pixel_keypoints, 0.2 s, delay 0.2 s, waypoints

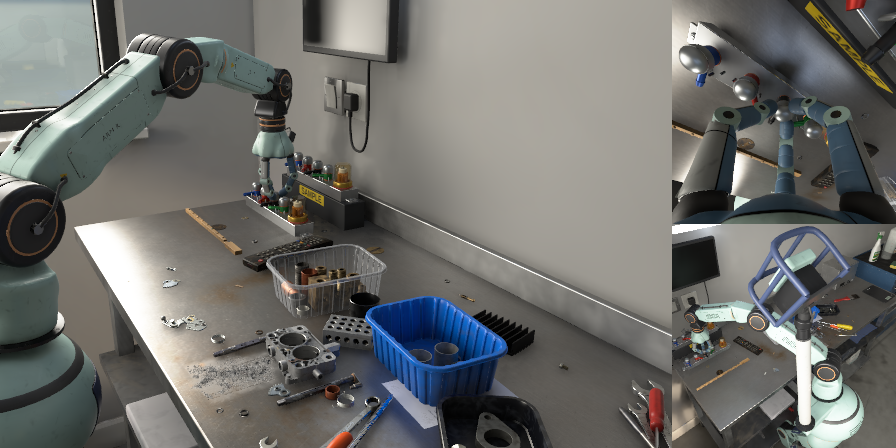R -145 -76 1479, 0 94 35, 61 28 -75, 18, tips 0 -17 147, 15 6 146, -13 12 146. Base. Camera 488, 1 -94 -34

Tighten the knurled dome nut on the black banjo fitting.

R437377500435449496441453504t500511495i484501494m508483492
